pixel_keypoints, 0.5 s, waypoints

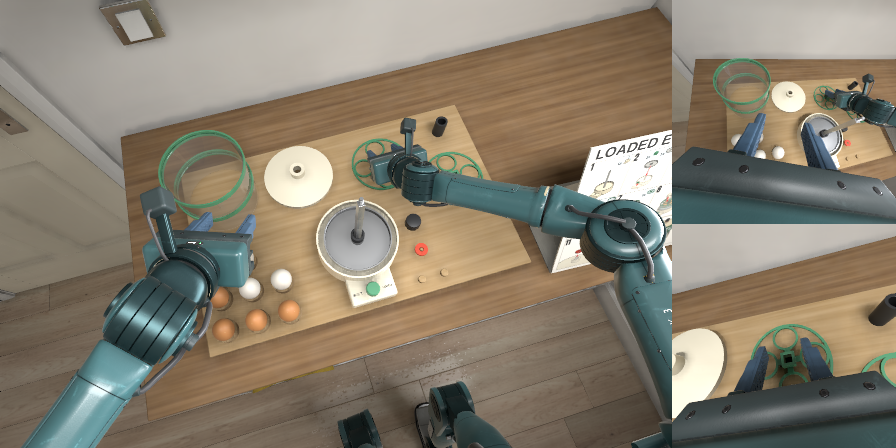R 106 -161 870, -21 -42 89, 96 -28 9, 46. L -149 -1 535, 7 -42 91, 100 5 -5, 50. Base. Camera 1682, -2 -36 -93

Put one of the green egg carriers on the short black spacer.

R563427537531409533557398533 L357565500
